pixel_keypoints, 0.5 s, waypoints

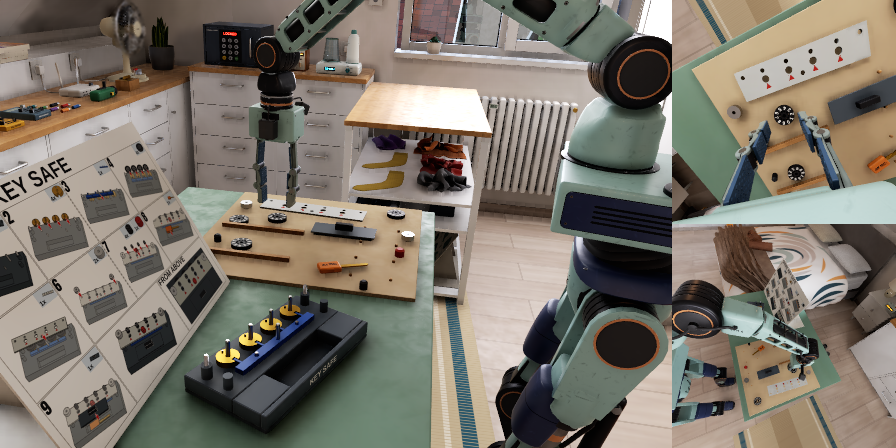R -123 -62 1159, -5 91 40, 95 17 -27, 51. Base. Camera 476, 5 -92 -40

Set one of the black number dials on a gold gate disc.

R441396514426473513457482513
